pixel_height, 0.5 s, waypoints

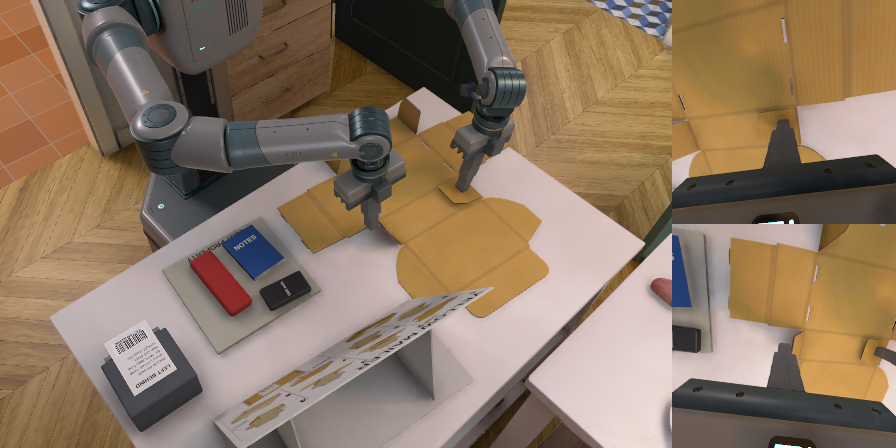R 96 952 721, 9 99 6, 82 -11 56, 0. L 306 1002 865, -11 99 -8, 82 13 56, 0. Base. Camera 1021, 2 80 60, 100 -3 0

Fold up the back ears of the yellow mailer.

R397219022502500498500 L461185015500500501500 B500500501
